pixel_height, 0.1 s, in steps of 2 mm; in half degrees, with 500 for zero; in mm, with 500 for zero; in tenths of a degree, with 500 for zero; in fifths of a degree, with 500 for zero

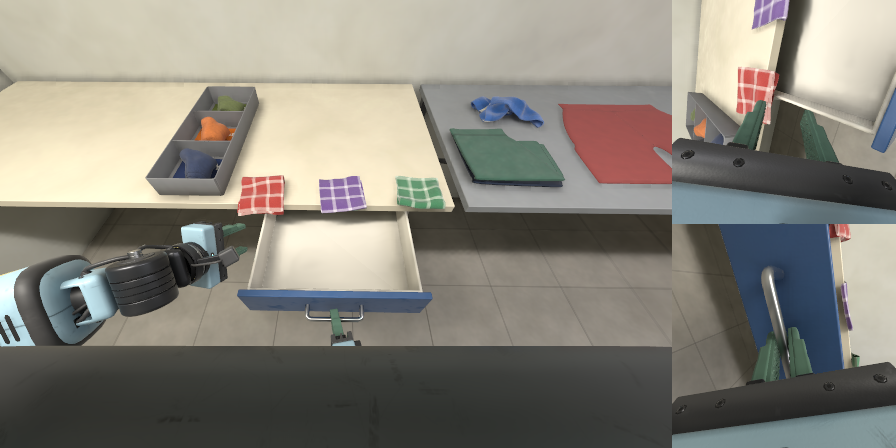R -4 642 177, -19 27 94, 1 -96 27, 12. L -211 454 290, 27 62 74, -1 77 -64, 42. Base. Head 0 54. Camera 1352, 0 81 59, 100 0 0

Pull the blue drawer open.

R334320356500500501488 L238238449500500500500 B500500500
